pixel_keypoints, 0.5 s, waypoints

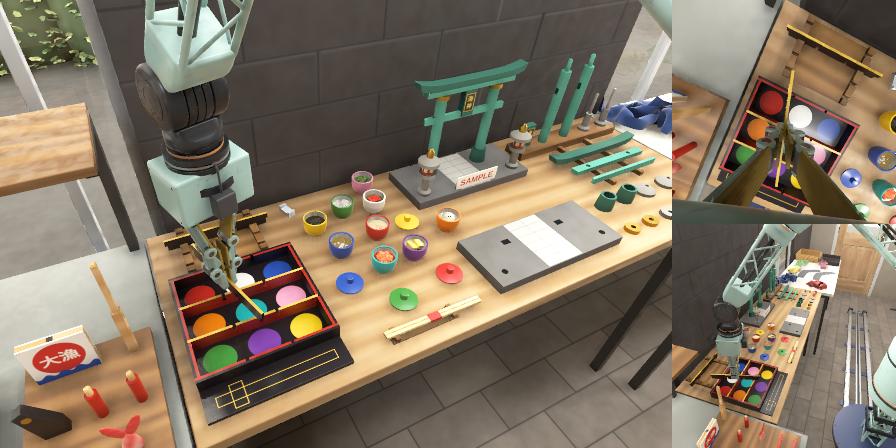R -195 86 786, -1 75 66, 72 -45 52, 4. Base. Camera 1468, 1 -75 -66

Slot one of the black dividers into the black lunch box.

R378523470383602475394596468 B500500500
